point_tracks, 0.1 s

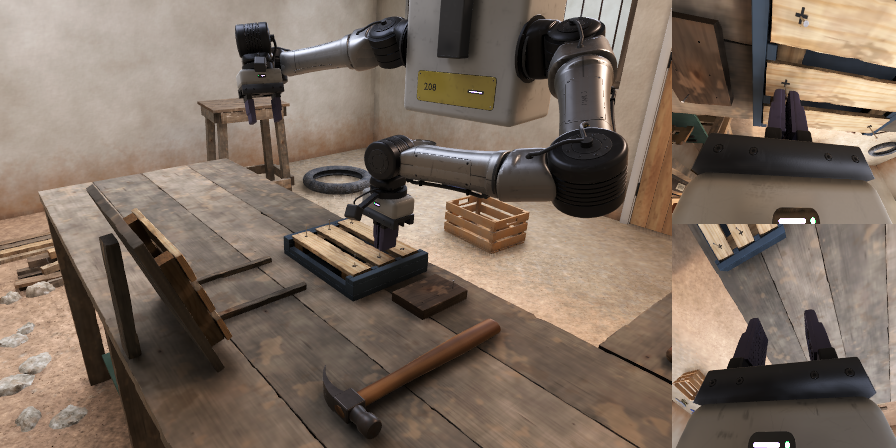R -163 -244 1117, 14 99 9, -92 16 -35, 48. L 97 35 966, -1 91 42, -60 -35 72, 3. Base. Camera 493, -1 -92 -40
0: (256.0, 63.0, 1.106)
1: (278.2, 115.0, 1.129)
2: (249.4, 117.4, 1.105)
10: (387.8, 183.6, 0.915)
11: (380.3, 238.4, 0.974)
12: (388.2, 242.8, 0.957)
base: (0.000, 0.000, 0.000)

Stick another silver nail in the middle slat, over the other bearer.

0: (255.9, 63.0, 1.106)
1: (278.1, 115.0, 1.129)
2: (249.3, 117.5, 1.105)
10: (387.5, 186.0, 0.916)
11: (380.6, 240.9, 0.974)
12: (387.5, 244.8, 0.959)
